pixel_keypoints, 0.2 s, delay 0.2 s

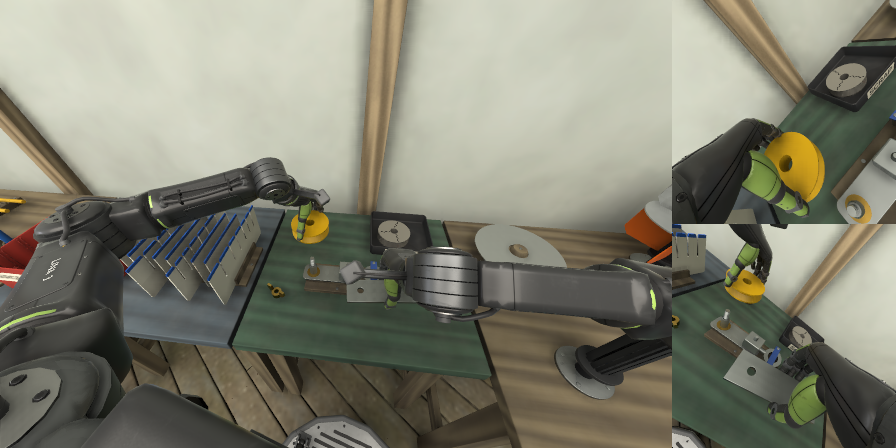R 104 133 472, -5 73 68, 6 -68 73, 45, tips 15 16 125, 21 76 125, 4 77 126, -12 78 121, -28 73 109. L -71 -4 644, -1 73 68, -40 62 -67, 96, tips 15 11 124, 21 -103 125, 4 -100 125, -12 -97 122, -27 -96 106. Base. Camera 1373, 0 -73 -68

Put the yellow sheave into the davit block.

R564538498551612511548580487t501525495i499487497m500493499r500497499l500500500 L470472398463549413484508407t499459503i499522504m501512500r500505501l500498499 B500500500
